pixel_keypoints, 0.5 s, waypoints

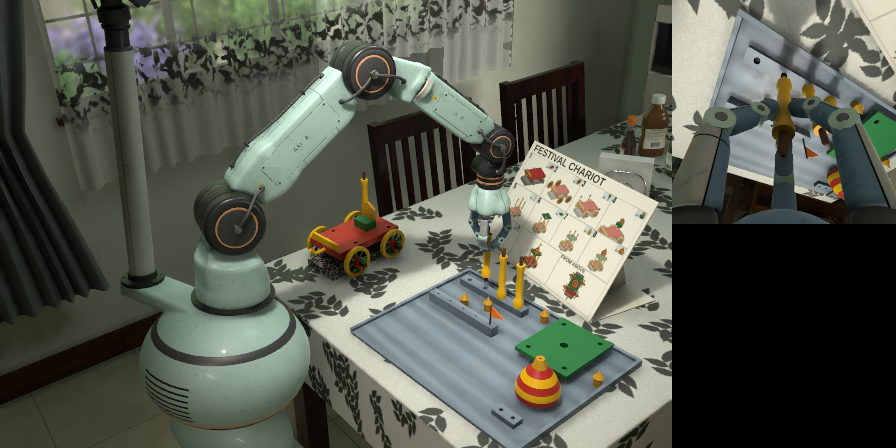R 348 45 1606, 6 88 47, 59 35 -73, 11, tips 0 -14 146, 12 7 146, -11 6 147. Base. Camera 961, -6 -88 -47

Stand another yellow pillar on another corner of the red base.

R578415545576480541581484547t500504498i494497497m507497496
